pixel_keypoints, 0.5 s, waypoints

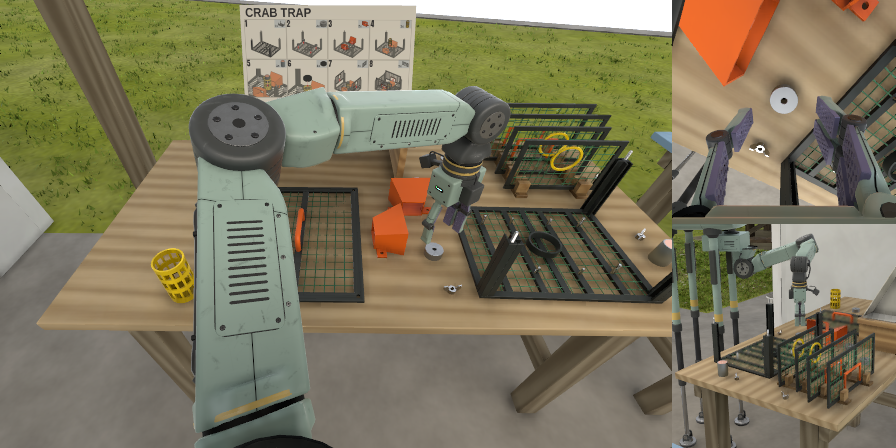R 217 9 664, 0 72 70, 84 -38 39, 66. Base. Head -24 44. Camera 549, 0 -72 -69

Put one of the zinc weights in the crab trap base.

R610473570583547562610523559 E499500
